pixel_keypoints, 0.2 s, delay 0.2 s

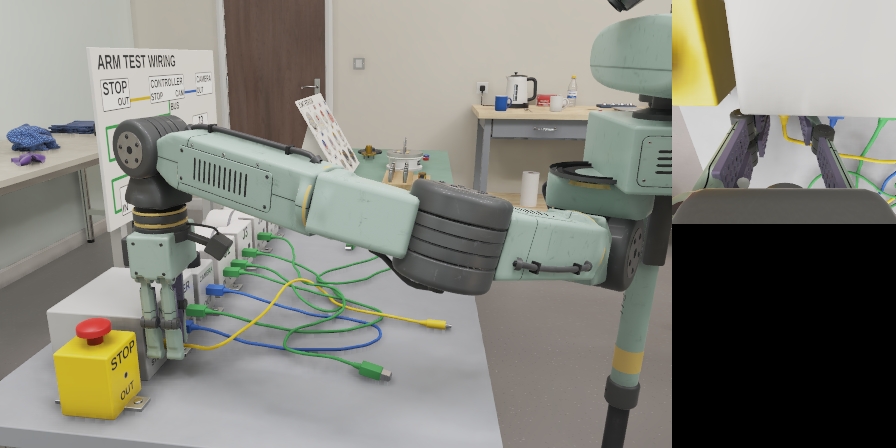R -211 145 740, 1 96 28, 13 -28 95, 30. Base. Camera 398, 0 -96 -28

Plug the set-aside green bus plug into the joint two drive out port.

R334514491333661492349635492 B500500500
